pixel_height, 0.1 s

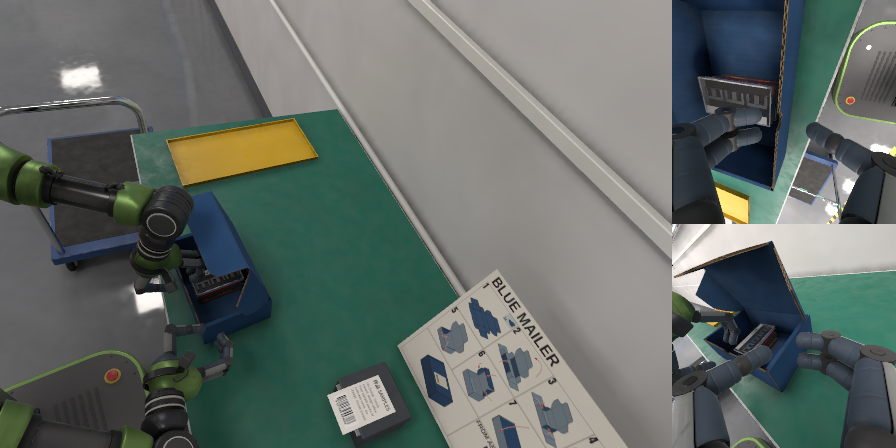R -111 776 348, 38 25 89, 88 18 -43, 24, tips 0 -21 130, 12 20 130, -12 20 130. L -209 836 481, 23 96 13, -84 27 -47, 43, tips 0 31 130, 12 -30 131, -12 -29 131. Base. Camera 913, 12 76 63, 99 -16 0

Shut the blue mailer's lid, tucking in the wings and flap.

R212330136500500500501t500500500i500500500m500500500 L178271118508500487500t500499500i500500500m500500500 B500500500
